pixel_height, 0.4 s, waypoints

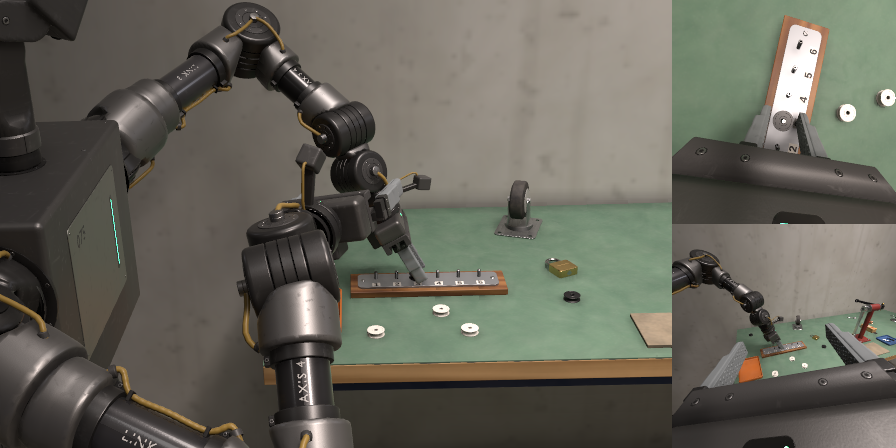R 3 441 1094, 33 7 94, 93 -23 -31, 110. L 121 743 1488, 48 88 0, 0 0 -100, 37. Camera 775, -1 40 92, 100 3 0

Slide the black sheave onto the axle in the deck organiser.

R348194335 L414252064501500500505
